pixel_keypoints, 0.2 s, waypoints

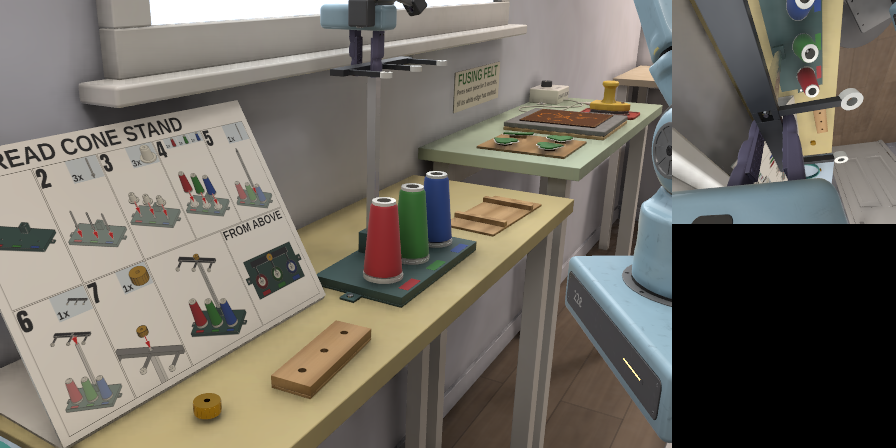R 52 -222 1007, 0 95 32, 84 17 -51, 21. Camera 420, -1 -95 -32

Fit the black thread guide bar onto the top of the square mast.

R537144502529272497542274507
